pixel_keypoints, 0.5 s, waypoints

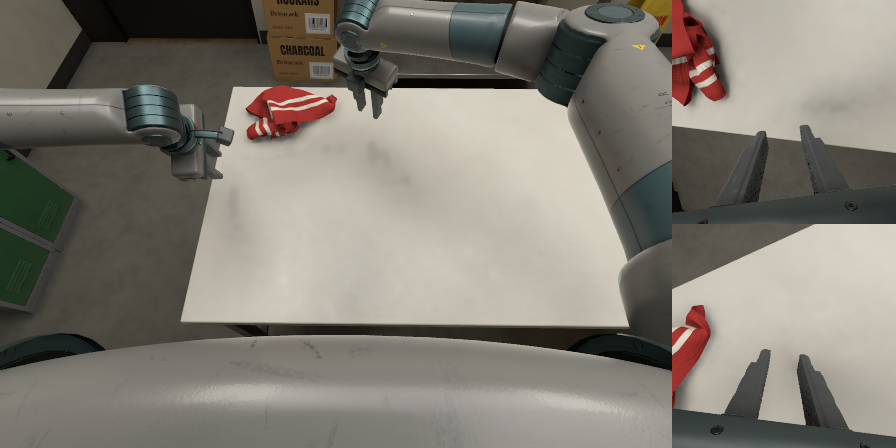R 83 -285 781, 17 21 96, 81 52 -26, 34. L -275 -136 720, -3 8 100, 9 99 -8, 40. Base. Head 0 63. Camera 1473, 0 -45 -89

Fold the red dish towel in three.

R507267571498303559518307573 L358384500380429500379391500 B500500500
